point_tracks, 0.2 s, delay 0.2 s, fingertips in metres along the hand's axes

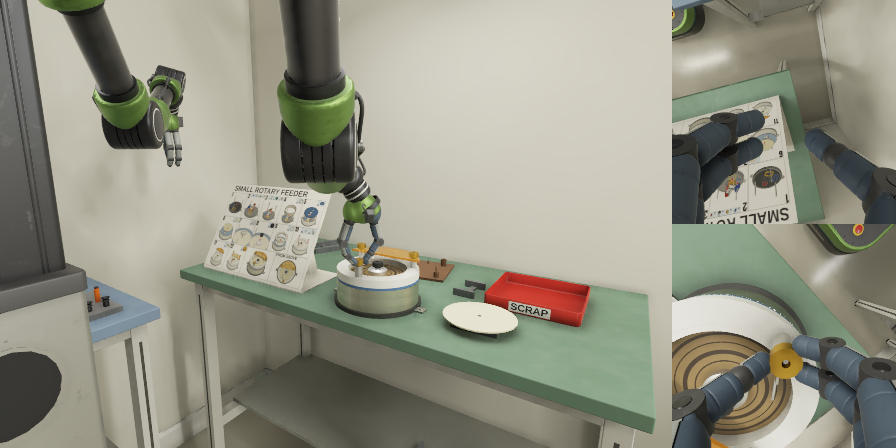R 55 81 949, -5 98 18, -97 0 -25, 14, tips 0 -17 145, 12 15 146, -12 14 146. L -504 -194 1231, 1 98 20, -56 -16 81, 30, tips 0 24 145, 12 -23 146, -12 -23 146. Base. Camera 409, -1 -98 -20
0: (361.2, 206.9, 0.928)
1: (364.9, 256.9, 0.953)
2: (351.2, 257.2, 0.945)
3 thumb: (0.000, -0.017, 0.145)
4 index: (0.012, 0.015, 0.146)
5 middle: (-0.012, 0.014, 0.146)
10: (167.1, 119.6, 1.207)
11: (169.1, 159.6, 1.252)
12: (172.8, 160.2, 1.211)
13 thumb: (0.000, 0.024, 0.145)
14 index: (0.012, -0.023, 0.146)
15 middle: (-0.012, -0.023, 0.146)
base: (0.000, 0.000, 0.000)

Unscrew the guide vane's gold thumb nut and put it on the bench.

0: (359.2, 206.0, 0.931)
1: (359.7, 255.4, 0.959)
2: (356.1, 257.2, 0.941)
3 thumb: (0.000, -0.007, 0.142)
4 index: (0.012, 0.009, 0.144)
5 middle: (-0.012, 0.008, 0.144)
10: (166.9, 119.5, 1.207)
11: (169.0, 159.6, 1.251)
12: (172.7, 160.1, 1.211)
13 thumb: (0.000, 0.024, 0.146)
14 index: (0.012, -0.024, 0.146)
15 middle: (-0.012, -0.024, 0.146)
